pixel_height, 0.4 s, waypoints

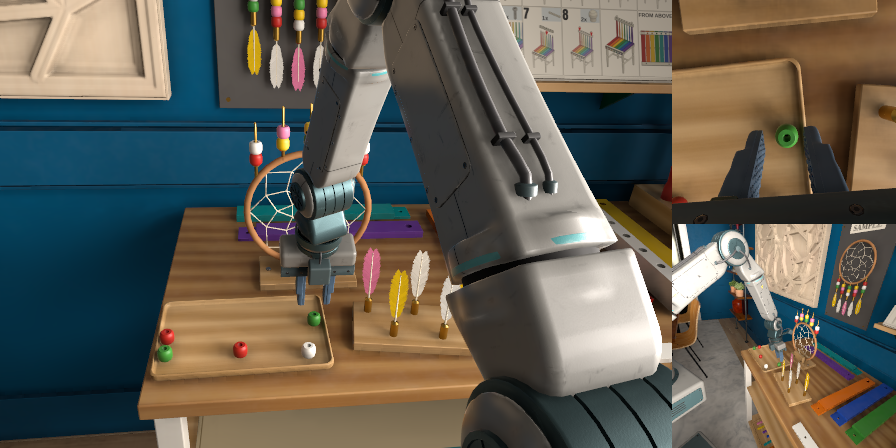R -11 529 727, -3 97 24, 99 0 13, 30. Base. Camera 590, 2 48 88, 100 -5 0

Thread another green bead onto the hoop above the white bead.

R313311028 B500500500
